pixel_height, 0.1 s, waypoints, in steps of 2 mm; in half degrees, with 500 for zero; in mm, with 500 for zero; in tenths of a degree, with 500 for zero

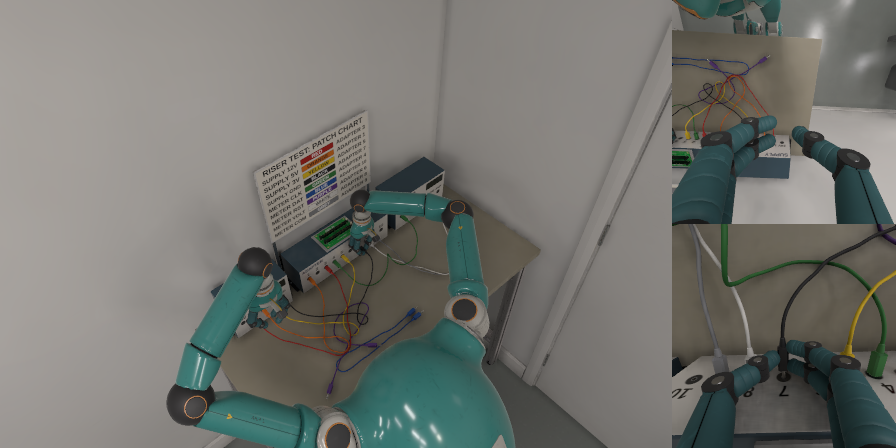R -10 1385 1152, -1 100 0, -77 0 -64, 6, tips 0 -13 144, 12 11 146, -12 10 146. L -245 1083 687, -4 100 4, -78 0 -62, 16, tips 0 17 145, 12 -16 146, -12 -17 147. Base. Camera 2305, -6 74 68, 100 8 0

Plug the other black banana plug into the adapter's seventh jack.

R360245460500500500494t500525486i500480491m500480490 L269318611500500500499t500500500i500500500m500500499 B500500500
